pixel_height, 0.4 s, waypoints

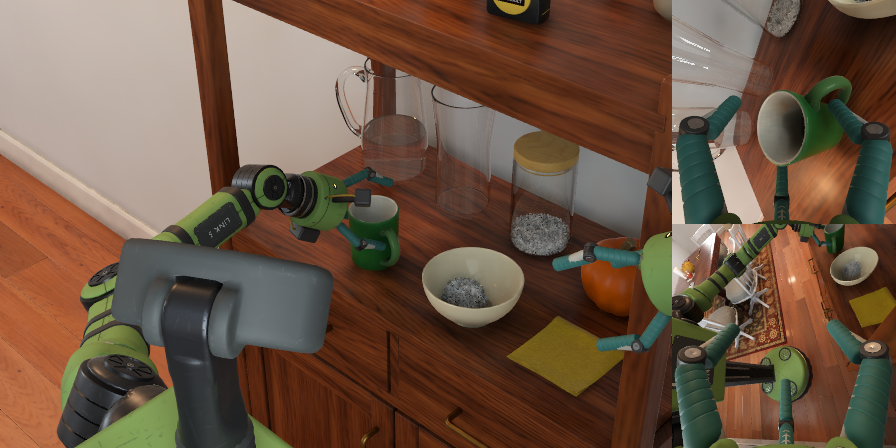R 237 747 931, -67 57 48, 58 0 81, 102. L 19 997 1450, 72 54 43, 21 42 -88, 102. Camera 1080, -2 57 82, 100 4 0

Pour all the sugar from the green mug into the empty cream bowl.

R588290334500500500500 L332204130503501495500
